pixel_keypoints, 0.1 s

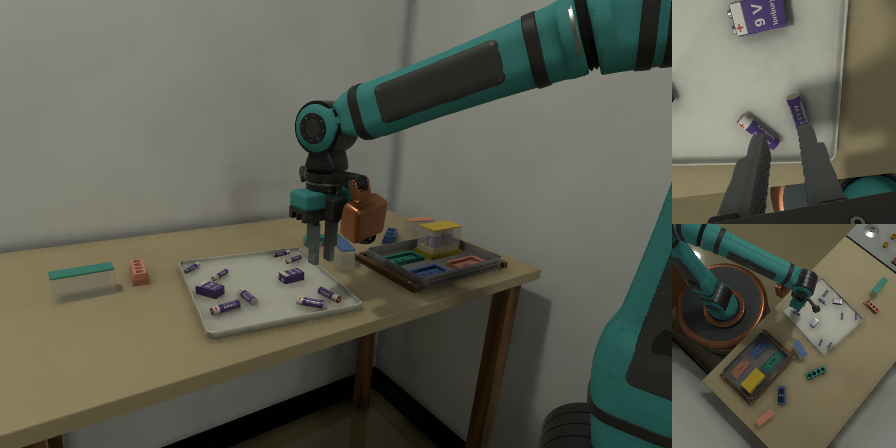R -26 56 771, -6 95 29, 78 -14 61, 23. Camera 367, 6 -95 -29

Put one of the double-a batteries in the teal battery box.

R508467471485562494503554497
